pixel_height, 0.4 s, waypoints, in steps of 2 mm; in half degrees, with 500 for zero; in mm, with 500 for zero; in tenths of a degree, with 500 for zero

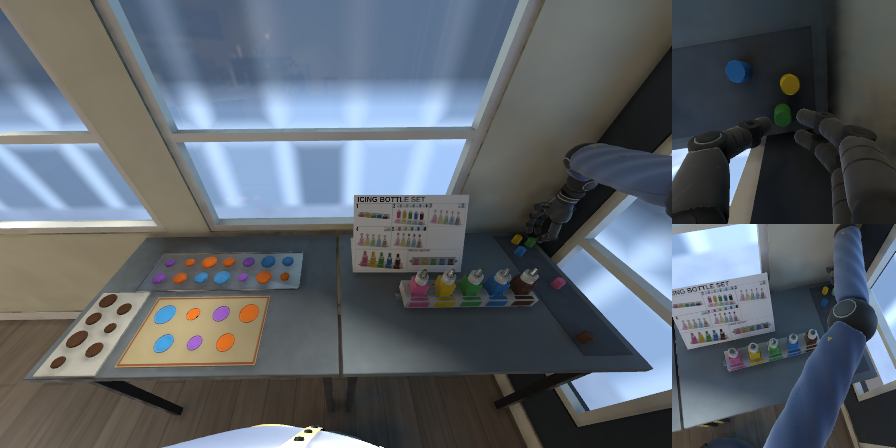R 840 660 675, 3 100 4, 20 -4 98, 31, tips 0 -28 176, 15 26 178, -15 26 178. Base. Camera 1520, 0 66 75, 100 1 0

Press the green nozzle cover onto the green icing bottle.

R531239413500500500501t500500500i500500500m500500500 B500500500
